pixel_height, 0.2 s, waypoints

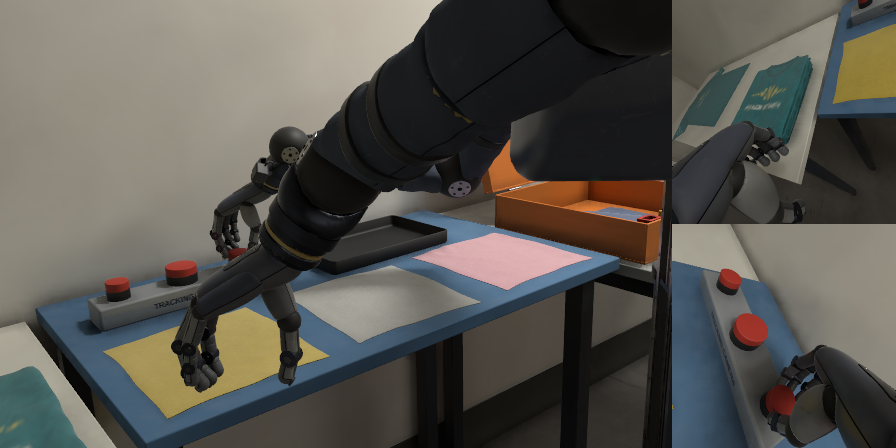R -204 370 1199, -3 100 1, -97 -4 25, 31, tips 14 25 124, 21 70 125, 4 71 125, -13 64 122, -28 66 110. L -100 298 583, 0 100 1, 98 0 -21, 57, tips 15 -10 124, 21 -83 126, 4 -83 125, -13 -83 122, -28 -85 109. Base. Camera 441, -1 26 96, 100 6 0

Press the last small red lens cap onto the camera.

R238256060500500499485t505535486i499478493m501486495l500500500 L247368143500500500499i500500500m500500500r500500500l500500500 B500500500
